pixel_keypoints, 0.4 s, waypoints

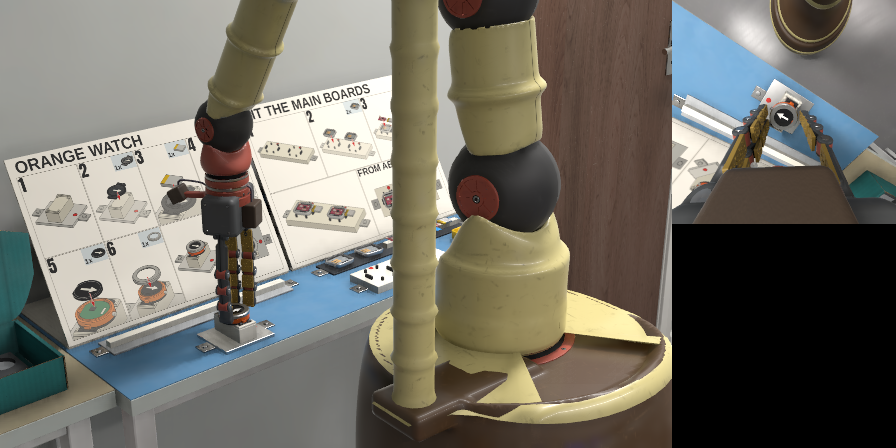R -155 117 1550, 1 93 36, -26 35 -90, 51. Camera 721, -2 -93 -36

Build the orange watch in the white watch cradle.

R393503500397598502399629498
